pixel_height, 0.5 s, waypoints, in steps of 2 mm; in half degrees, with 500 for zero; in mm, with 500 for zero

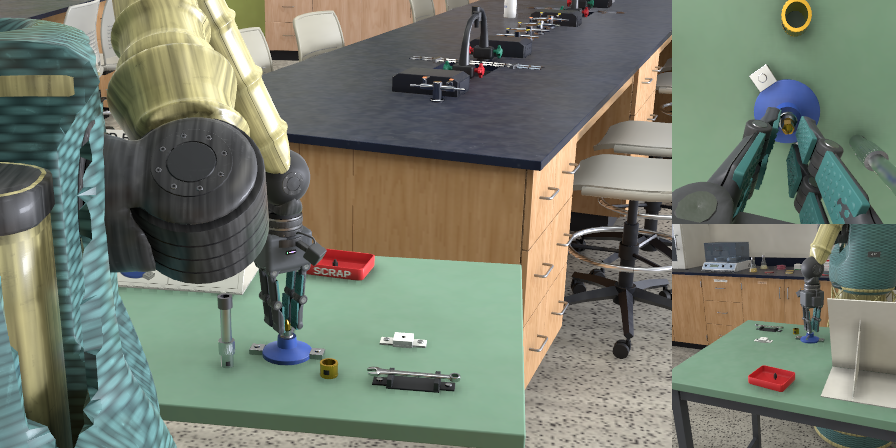R -84 652 1463, 0 100 0, -86 0 -51, 19. Camera 1575, 0 32 95, 100 0 0

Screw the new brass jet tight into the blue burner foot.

R278317461500380500500
